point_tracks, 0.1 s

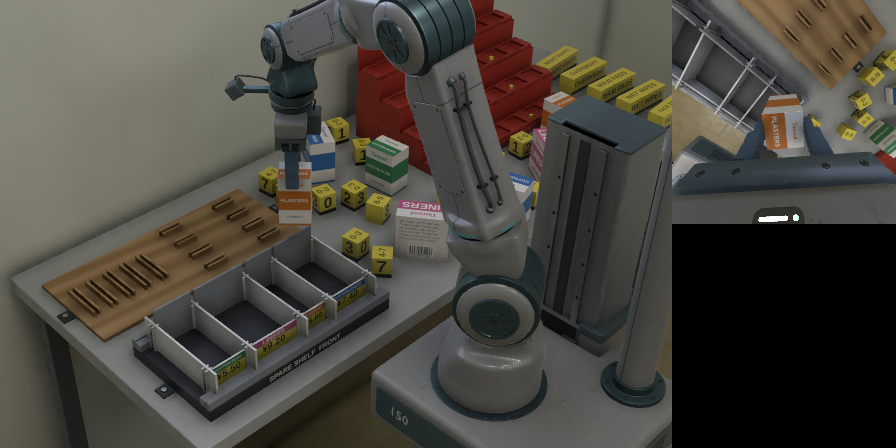R -68 -84 1653, -1 81 59, 2 -59 81, 49. Base. Camera 1115, 0 -81 -58
0: (290.8, 104.5, 1.582)
1: (291.0, 182.5, 1.625)
2: (293.3, 158.6, 1.681)
base: (0.000, 0.000, 0.000)

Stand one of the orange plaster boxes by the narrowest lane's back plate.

0: (279.5, 116.0, 1.555)
1: (287.5, 193.9, 1.601)
2: (275.1, 171.4, 1.652)
